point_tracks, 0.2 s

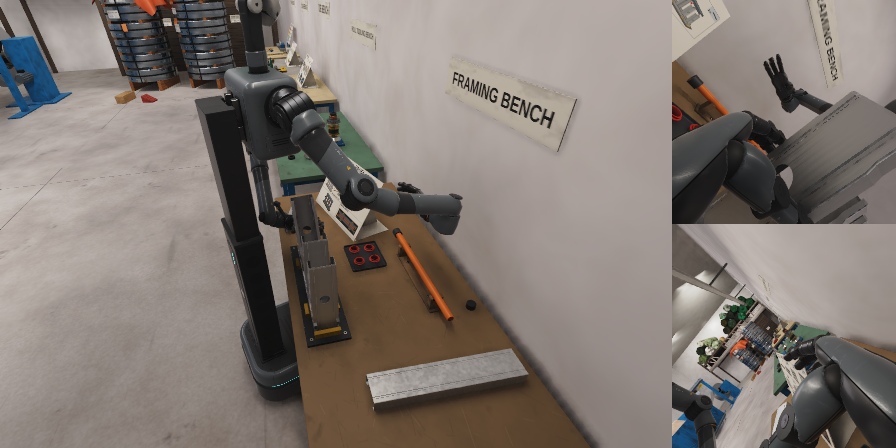R 227 -108 1286, -93 -16 32, 36 -55 75, 96, tips 17 -18 119, 30 111 121, 6 112 122, -19 112 118. L -109 16 1333, 20 37 -91, -97 20 -13, 84, tips 17 9 123, 28 -92 125, 6 -92 125, -17 -92 121. Base. Camera 984, -3 -82 -57
0: (428.4, 198.6, 1.247)
1: (392.0, 202.0, 1.242)
2: (399.1, 186.8, 1.329)
3: (0.017, -0.018, 0.119)
4: (0.030, 0.111, 0.121)
5: (0.006, 0.112, 0.122)
6: (-0.019, 0.112, 0.118)
10: (303.3, 216.2, 1.442)
11: (293.6, 229.9, 1.326)
12: (320.0, 224.5, 1.340)
13: (0.017, 0.009, 0.123)
14: (0.028, -0.092, 0.125)
15: (0.006, -0.092, 0.125)
16: (-0.017, -0.092, 0.121)
base: (0.000, 0.000, 0.000)

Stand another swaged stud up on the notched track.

0: (428.3, 198.6, 1.247)
1: (392.0, 201.9, 1.242)
2: (399.0, 186.8, 1.330)
4: (0.029, 0.111, 0.121)
6: (-0.018, 0.112, 0.118)
10: (303.3, 218.3, 1.448)
11: (295.8, 231.7, 1.334)
12: (318.2, 227.0, 1.346)
13: (0.020, -0.034, 0.125)
14: (0.026, -0.066, 0.124)
15: (0.005, -0.078, 0.123)
16: (-0.018, -0.085, 0.121)
